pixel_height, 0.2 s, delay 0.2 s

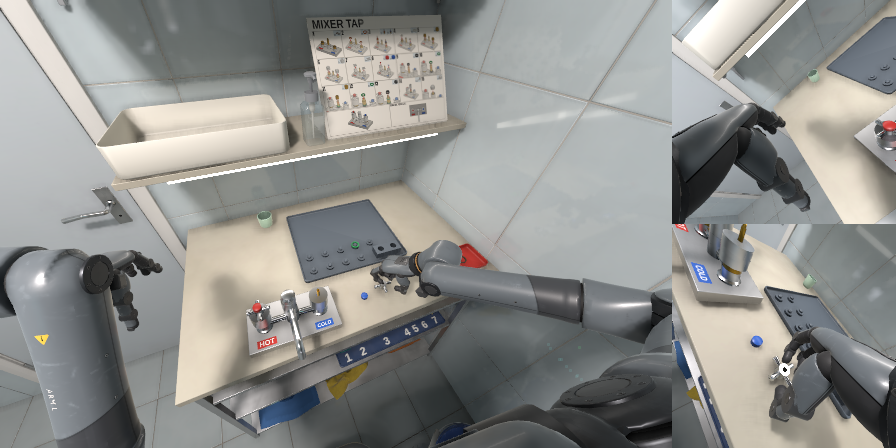R 163 650 424, -1 100 0, -79 -1 62, 20, tips 17 21 108, 26 72 109, 6 44 74, -13 40 66. L -368 410 249, 0 100 0, 26 0 -96, 96, tips 17 13 122, 29 -106 123, 6 -107 125, -18 -107 121. Base. Camera 682, 0 68 73, 100 0 0

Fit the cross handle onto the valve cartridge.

R388285024499499500501t500500500i500500500m500499500r500500500 L141293272 B500500500
